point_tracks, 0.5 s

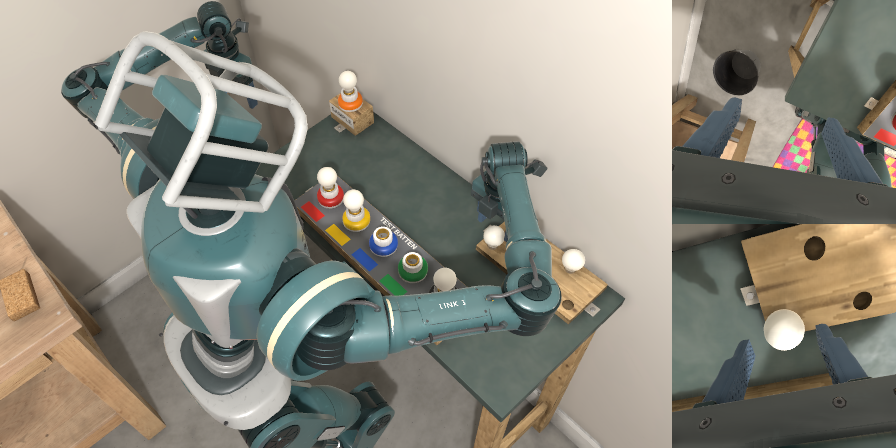R 334 3 1317, 12 58 81, 64 58 -51, 61. L -228 -301 1474, 12 57 81, 79 44 -43, 80. Base. Camera 1195, -11 -58 -81
0: (500.4, 188.6, 1.220)
1: (480.3, 213.4, 1.337)
2: (510.0, 236.0, 1.296)
10: (224.3, 53.6, 1.377)
11: (253.2, 101.9, 1.453)
12: (222.2, 86.7, 1.496)
base: (0.000, 0.000, 0.000)

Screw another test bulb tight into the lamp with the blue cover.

0: (498.3, 203.9, 1.258)
1: (479.0, 226.7, 1.376)
2: (507.9, 249.0, 1.334)
10: (224.3, 53.6, 1.377)
11: (253.3, 101.9, 1.453)
12: (222.3, 86.7, 1.496)
